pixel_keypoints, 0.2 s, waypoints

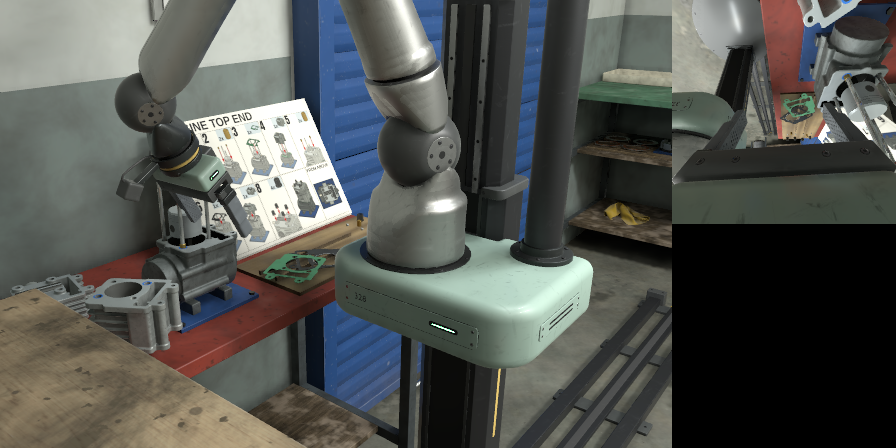R -179 -6 1004, 30 68 67, -80 -21 57, 99. Base. Camera 1273, -1 -94 -35

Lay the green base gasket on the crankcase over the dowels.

R354399514416502500371474513 B500500500
